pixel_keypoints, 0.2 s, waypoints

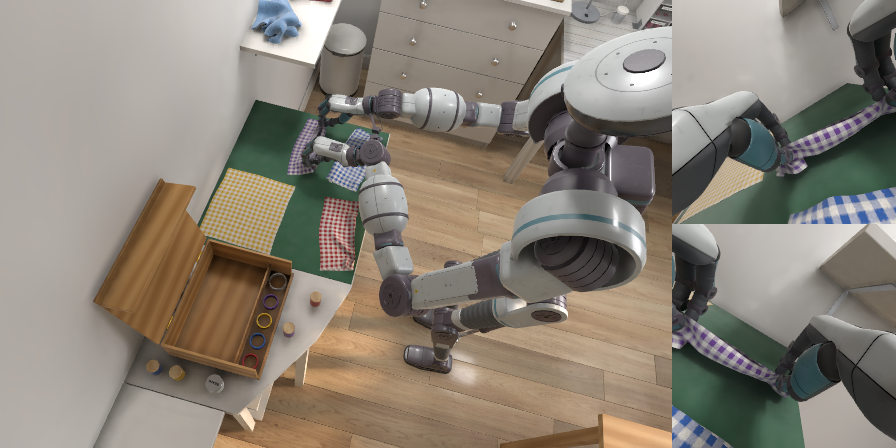R -40 -369 1668, -54 31 78, -80 -47 -37, 0, tips 21 49 152, 29 67 155, 6 62 153. L -85 -216 1578, -54 29 79, 81 46 37, 0, tips 24 -53 153, 29 -73 153, 6 -62 156. Base. Camera 1328, 9 -48 -87

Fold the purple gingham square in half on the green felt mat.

R509324503493351503489347503t501506498i500495498m500499500 L496385504480409504475405504t499493497i500501500m500505498 B500500500
